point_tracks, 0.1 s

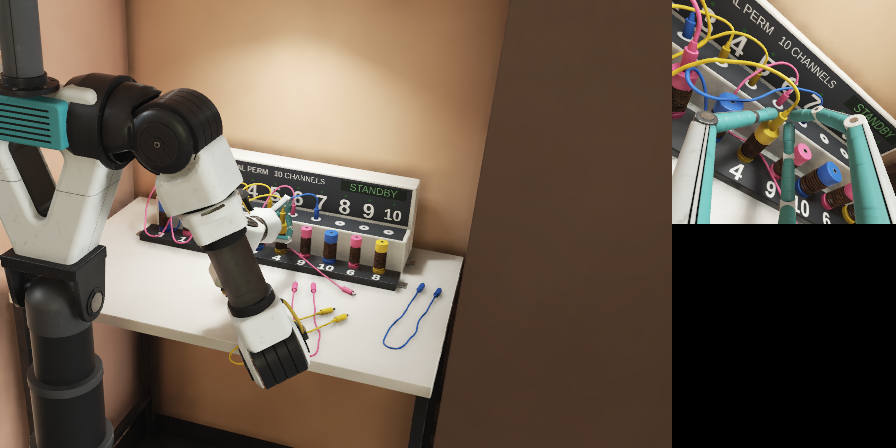R -126 -22 1754, 23 -16 96, 97 4 -23, 15, tips 0 -16 198, 11 9 198, -5 10 197. Base. Camera 864, 8 -90 -43
0: (266.7, 221.9, 1.639)
1: (275.8, 213.7, 1.758)
2: (289.6, 214.2, 1.750)
3: (0.000, -0.016, 0.198)
4: (0.011, 0.009, 0.198)
5: (-0.005, 0.010, 0.197)
base: (0.000, 0.000, 0.000)

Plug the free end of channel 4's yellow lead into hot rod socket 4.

0: (266.0, 221.9, 1.633)
1: (275.1, 213.6, 1.752)
2: (289.2, 214.1, 1.744)
3: (0.000, -0.015, 0.198)
5: (-0.006, 0.010, 0.197)
